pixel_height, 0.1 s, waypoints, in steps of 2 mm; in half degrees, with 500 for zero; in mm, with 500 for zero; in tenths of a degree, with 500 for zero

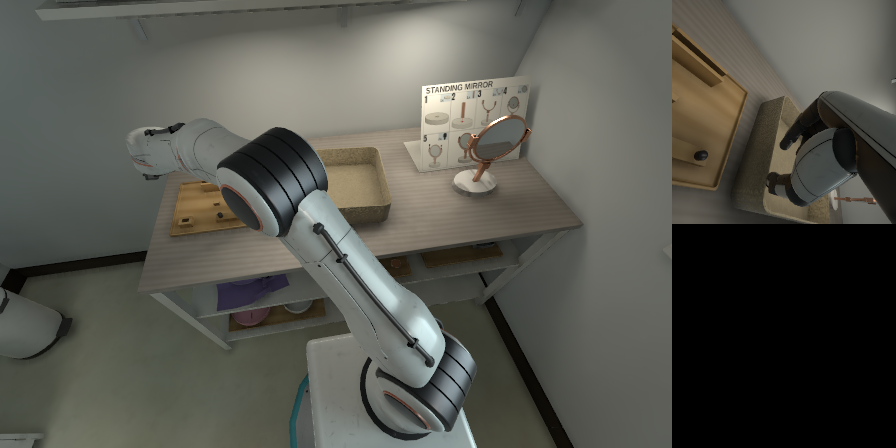R -259 604 597, 47 88 -2, 12 -4 99, 24, tips 21 35 176, 21 99 178, 9 61 105, -14 57 94, -31 56 84. Base. Camera 1526, 0 80 60, 100 0 0

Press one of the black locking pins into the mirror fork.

R241187456500497503499t500500500i500499500m500500500l501500499 B500500500
